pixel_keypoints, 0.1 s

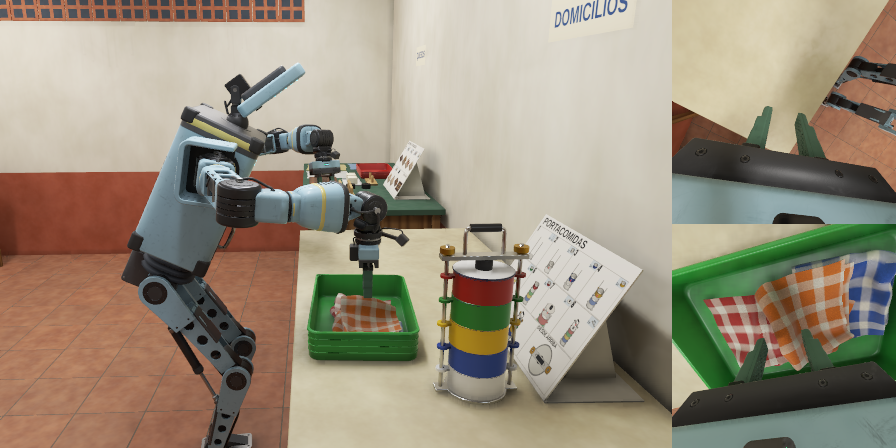R 78 161 1319, 0 97 25, -1 25 -97, 48. L -34 -117 2013, 10 100 1, -93 10 -34, 33. Base. Camera 580, 0 -97 -25

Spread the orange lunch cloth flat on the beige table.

R531535505 L487406500 B500500500
